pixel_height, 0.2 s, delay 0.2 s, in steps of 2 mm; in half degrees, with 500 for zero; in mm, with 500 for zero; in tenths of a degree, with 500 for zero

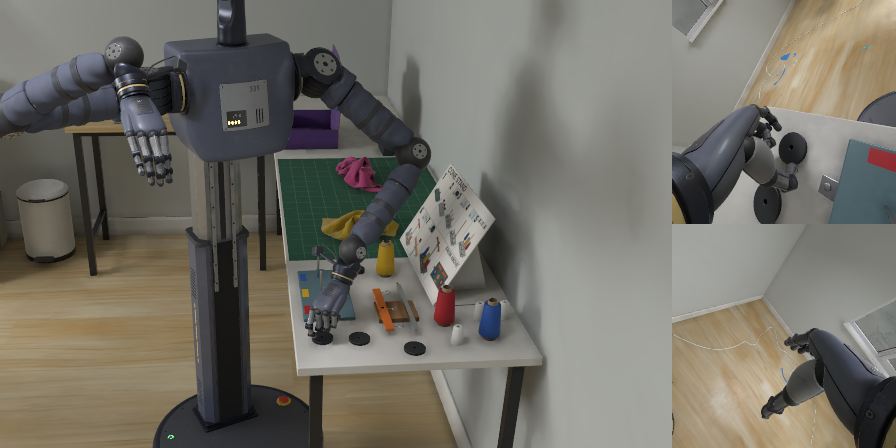R -333 544 1403, 0 100 0, 49 0 -87, 96, tips 15 -12 123, 21 106 124, 4 106 125, -13 107 122, -28 104 102. L -8 1098 1699, 1 100 0, 59 0 81, 38, tips 15 -11 114, 15 -83 115, 6 -44 74, -10 -40 66, -21 -39 60. Base. Camera 1903, 1 42 91, 100 -2 0

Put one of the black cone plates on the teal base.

R155167679 L322338391500500500499t500500500i500500500m500500500r500500500l500500500 B500500500
